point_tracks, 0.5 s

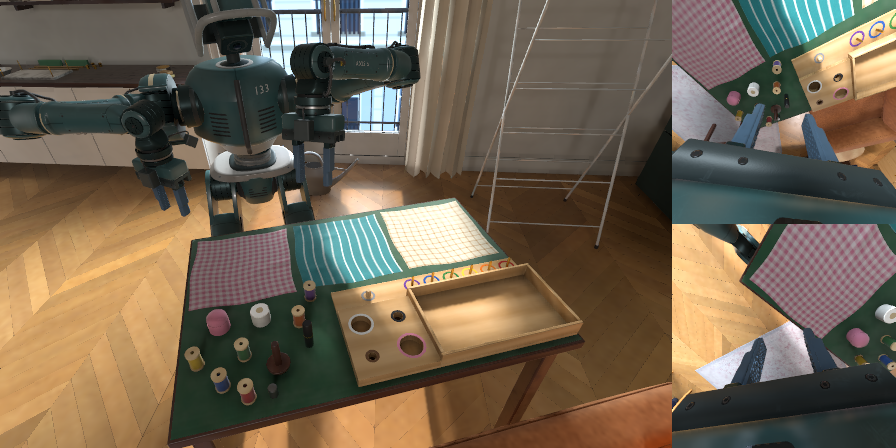R -369 -39 854, 3 79 61, 91 24 -35, 50. L -43 -91 734, -1 93 36, 90 16 -40, 51. Base. Camera 666, -3 -80 -61
0: (157.1, 159.0, 0.781)
1: (162.3, 202.8, 0.866)
2: (185.4, 209.6, 0.842)
10: (312.0, 113.4, 0.692)
11: (329.0, 178.8, 0.720)
12: (297.6, 174.8, 0.749)
base: (0.000, 0.000, 0.000)

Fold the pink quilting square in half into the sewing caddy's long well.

0: (163.8, 168.2, 0.787)
1: (172.4, 208.4, 0.879)
2: (187.3, 220.3, 0.840)
10: (293.4, 135.6, 0.739)
11: (306.1, 196.7, 0.772)
12: (284.4, 187.3, 0.815)
